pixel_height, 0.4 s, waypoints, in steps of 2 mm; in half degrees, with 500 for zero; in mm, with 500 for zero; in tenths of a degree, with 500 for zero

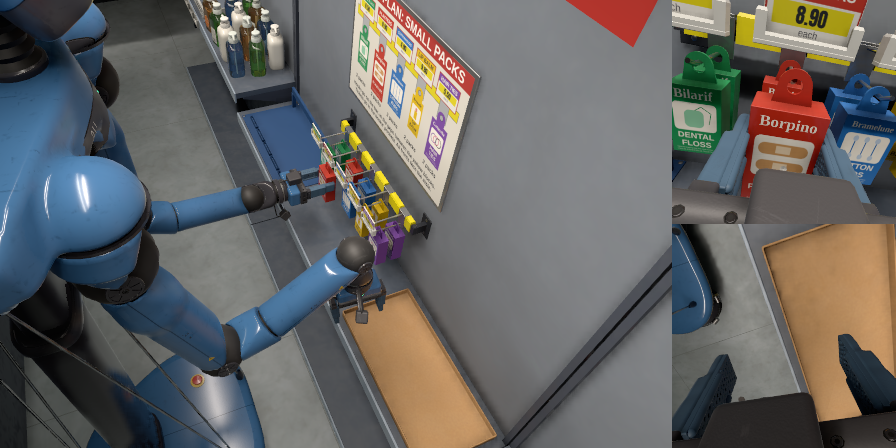R 94 1022 621, 9 99 5, 96 -10 28, 94. L 16 1031 1053, 92 0 39, 39 0 -92, 56. Base. Camera 1988, 3 76 65, 100 -4 0

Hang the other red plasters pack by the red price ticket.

R357309483500500500500 L333177477500501500496 B500500500
